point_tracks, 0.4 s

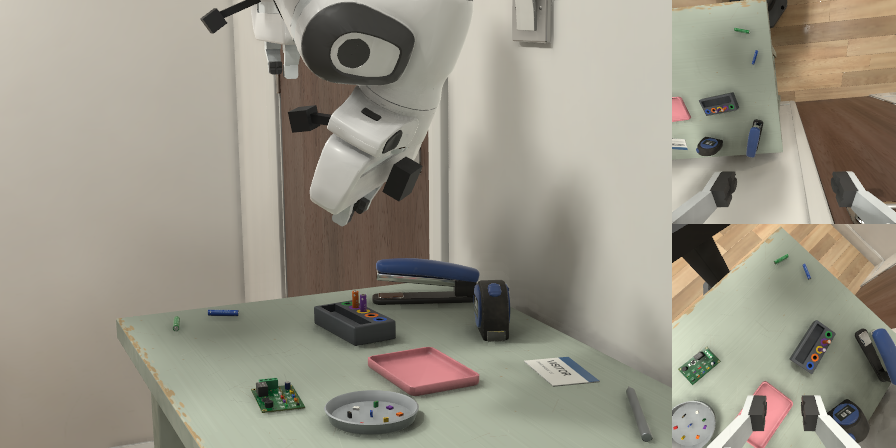R 19 -19 1267, -32 80 50, 47 -32 82, 29. L -74 -215 1540, 3 98 20, -27 -19 94, 80. Camera 1217, -3 -98 -20
0: (388.2, 115.7, 1.207)
1: (341.7, 212.8, 1.247)
2: (361.6, 199.4, 1.287)
10: (278.4, -23.0, 1.515)
11: (273.6, 64.4, 1.587)
12: (289.9, 68.5, 1.492)

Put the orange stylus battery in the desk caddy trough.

0: (393.5, 151.8, 1.251)
1: (340.6, 231.4, 1.311)
2: (368.5, 220.1, 1.344)
10: (278.5, -23.0, 1.515)
11: (273.6, 64.4, 1.587)
12: (289.9, 68.4, 1.492)
